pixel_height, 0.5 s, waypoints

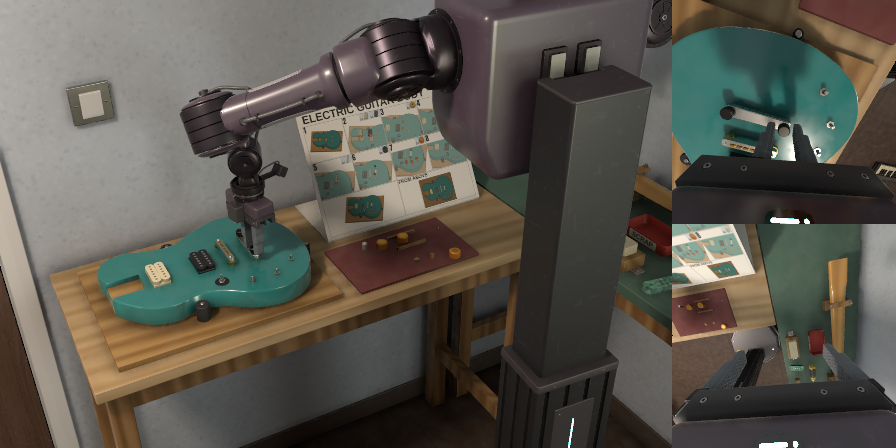R 487 636 1672, 0 100 0, 93 0 37, 110. L -205 945 1459, 0 100 0, 63 0 -77, 25. Base. Camera 1045, -2 52 85, 100 3 0

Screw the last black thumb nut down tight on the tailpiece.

R576057408500500500500 L253244100500375500500 B500500500
